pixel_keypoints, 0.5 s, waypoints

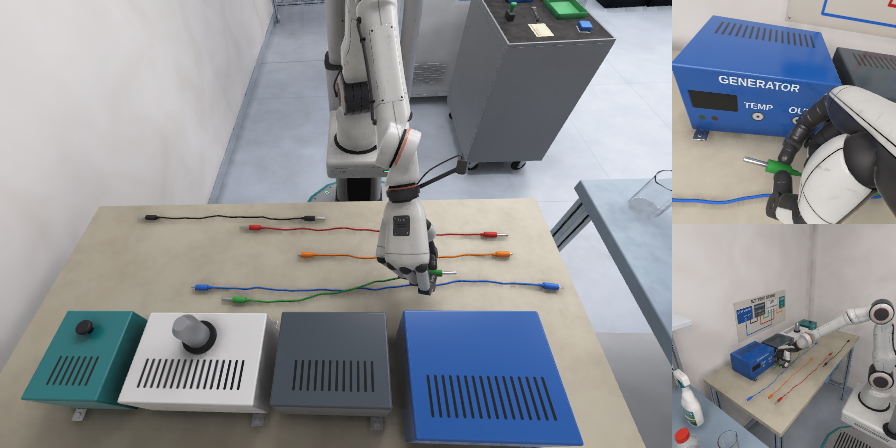R 211 116 698, 45 62 64, -32 78 -53, 0, tips 24 50 154, 28 78 156, 9 64 90, -14 60 80, -31 59 73. Base. Camera 1564, -6 -58 -81

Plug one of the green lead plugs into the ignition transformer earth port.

R517507515535566495527574501t503519491i502483490m500500500r500500500l501500500 B500500500
